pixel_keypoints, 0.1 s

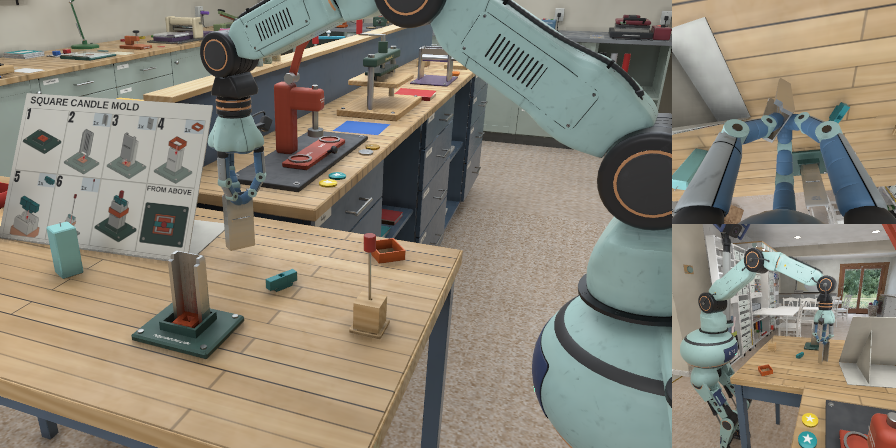R -173 -49 1085, 0 92 39, 52 33 -79, 0, tips 0 -9 146, 5 4 145, -5 4 146. Base. Camera 507, 0 -92 -39

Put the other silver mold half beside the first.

R390363480389455493401469468t500527482i470481472m529481471 B500500500
